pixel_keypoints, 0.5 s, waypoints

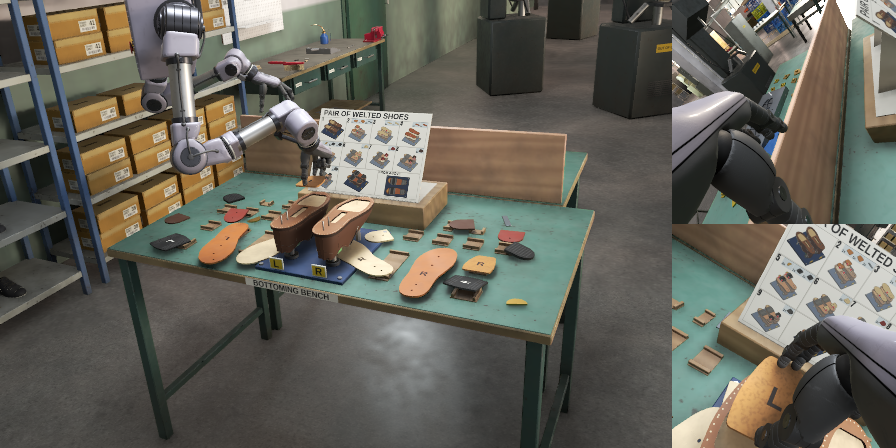R -75 -146 1952, -7 88 47, 44 -40 80, 69, tips 15 6 125, 24 85 125, 5 94 125, -12 41 59, -27 39 53. L -223 -444 2387, 22 87 44, -96 26 -3, 96, tips 15 12 123, 26 -103 125, 5 -106 125, -16 -106 122, -40 -102 103. Base. Camera 837, -7 -91 -40

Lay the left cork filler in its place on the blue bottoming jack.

R477373501469434504480421498t500504500i500500500m500497500r500500500l500500500 L432276500425328500455316500t500500500i501496499 B501491511
